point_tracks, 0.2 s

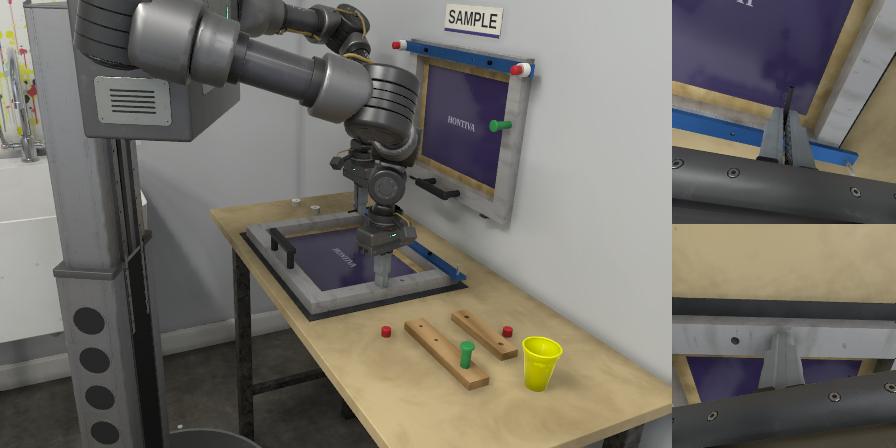R 93 114 1234, -3 93 37, -77 22 -60, 0. L 61 -40 1522, -2 93 37, -47 -34 81, 4. Base. Camera 602, 3 -93 -37
0: (383.9, 224.2, 1.189)
1: (384.0, 277.3, 1.240)
2: (376.9, 280.0, 1.228)
10: (361.3, 161.2, 1.478)
11: (357.0, 205.8, 1.532)
12: (361.9, 208.8, 1.512)
base: (0.000, 0.000, 0.000)

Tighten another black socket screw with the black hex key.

0: (383.5, 229.6, 1.195)
1: (383.6, 282.3, 1.246)
2: (376.5, 285.0, 1.234)
10: (359.9, 161.5, 1.490)
11: (356.4, 205.6, 1.545)
12: (359.1, 208.4, 1.527)
